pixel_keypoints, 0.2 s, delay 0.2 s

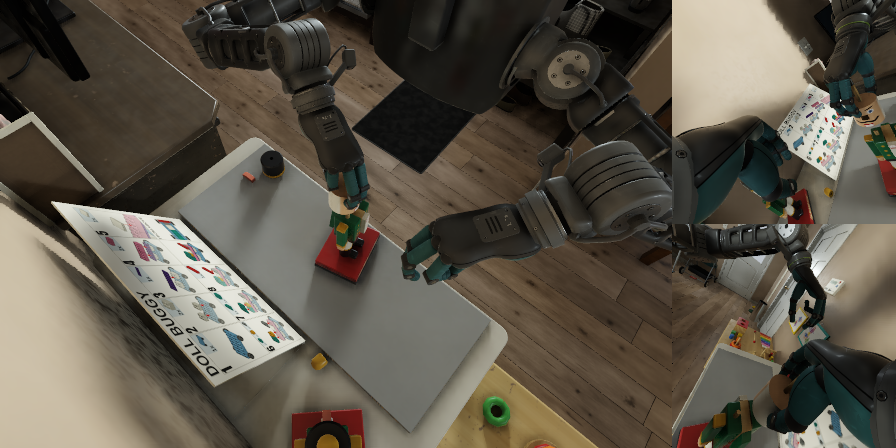R 15 -60 640, 6 64 77, 44 67 -59, 47, tips 15 13 124, 24 74 125, 6 74 125, -10 43 56. L 123 58 513, -30 57 76, 94 5 33, 27, tips 15 -26 124, 24 -68 126, 6 -68 125, -10 -40 66. Base. Camera 817, 2 -48 -88

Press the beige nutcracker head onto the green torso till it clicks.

R512363525507432517525459536t503539490i498481495m500482494r500500500 L643484501607564502573563499t500500500i500500500r500500500
